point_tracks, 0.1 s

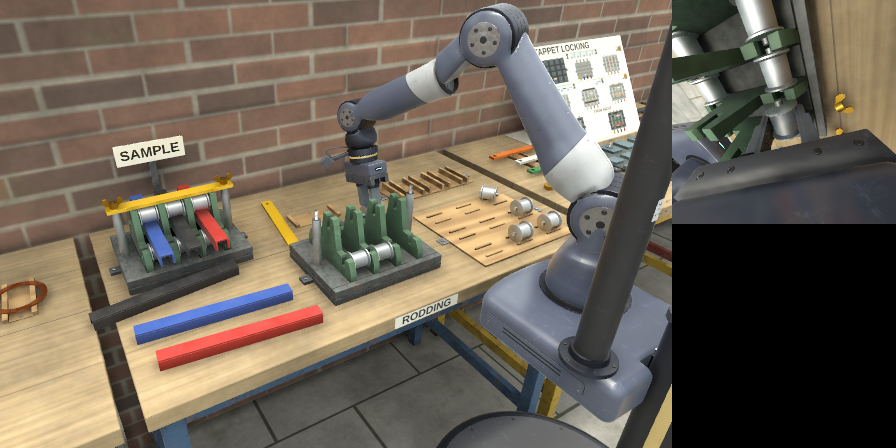R 82 -26 1168, 16 95 25, -48 -15 87, 33. Base. Camera 633, 0 -87 -50
0: (363.1, 160.4, 1.138)
1: (376.8, 213.1, 1.145)
2: (364.5, 210.1, 1.191)
base: (0.000, 0.000, 0.000)

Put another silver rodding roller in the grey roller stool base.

0: (362.9, 165.3, 1.144)
1: (372.5, 216.7, 1.165)
2: (367.9, 215.5, 1.183)
